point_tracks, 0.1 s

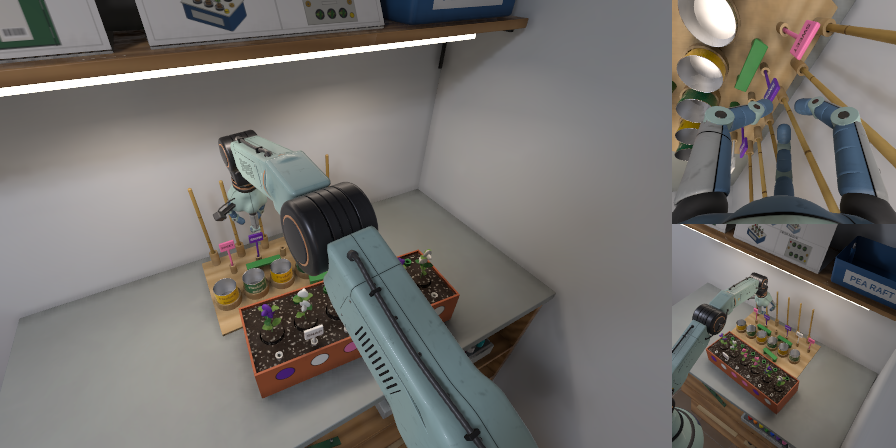R -231 -7 873, -14 58 81, -44 -76 47, 30, tips 0 -23 146, 20 11 146, -20 12 146. Base. Camera 1574, 0 -77 -63
0: (245.8, 191.2, 0.776)
1: (252.5, 227.4, 0.861)
2: (246.7, 213.4, 0.885)
3: (0.000, -0.023, 0.146)
4: (0.020, 0.011, 0.146)
5: (-0.020, 0.012, 0.146)
base: (0.000, 0.000, 0.000)

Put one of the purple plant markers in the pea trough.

0: (249.2, 197.7, 0.791)
1: (255.4, 232.7, 0.876)
2: (249.5, 218.8, 0.899)
5: (-0.020, 0.011, 0.146)
